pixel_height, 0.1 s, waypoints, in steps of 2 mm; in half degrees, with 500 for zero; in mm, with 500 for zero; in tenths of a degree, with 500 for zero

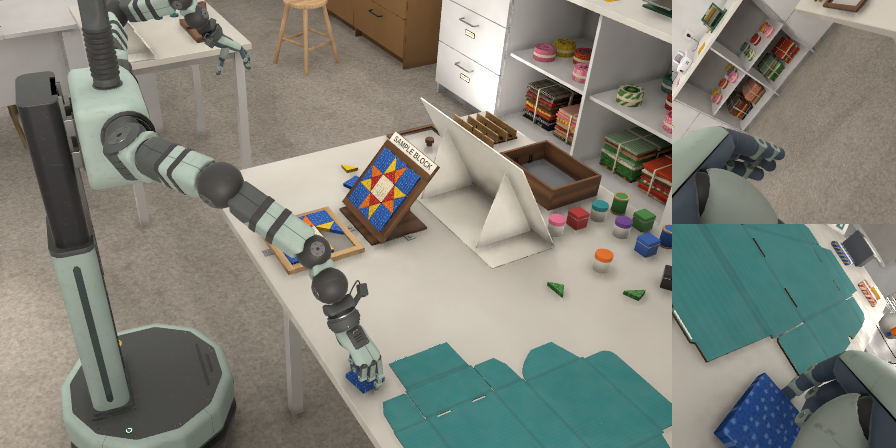R 62 1067 998, 0 100 1, 63 1 -78, 36, tips 12 6 105, 12 73 105, 5 36 62, -8 34 55. L -314 878 2084, -1 100 0, -86 -1 -50, 81, tips 13 10 103, 18 -89 104, 3 -89 105, -11 -90 102. Base. Camera 1929, 0 57 82, 100 0 0

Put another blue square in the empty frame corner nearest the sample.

R364373432499499499484t501506500i501494500m500500497r500500499 L232068525500501499500 B500501500
